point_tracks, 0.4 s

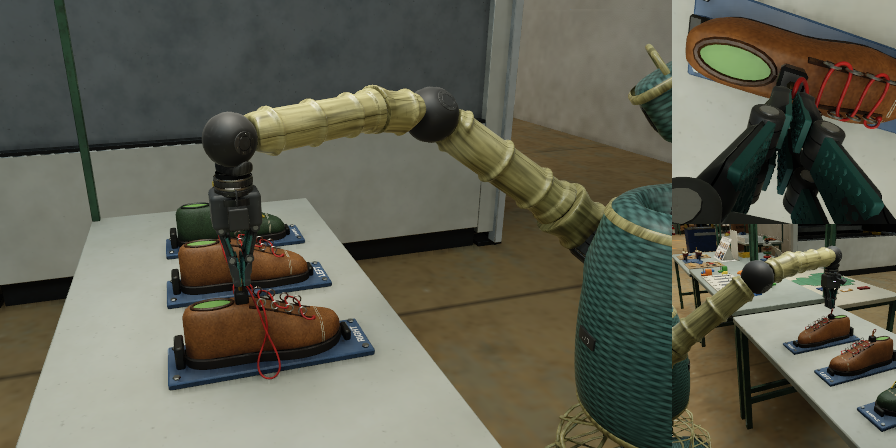R -165 83 983, 1 94 35, 96 -11 26, 3. Camera 1426, -1 -94 -35
0: (234.2, 204.8, 0.941)
1: (232.6, 271.6, 0.980)
2: (246.0, 269.9, 0.986)

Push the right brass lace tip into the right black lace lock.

0: (234.3, 203.6, 0.940)
1: (225.8, 271.4, 0.976)
2: (252.5, 268.0, 0.988)
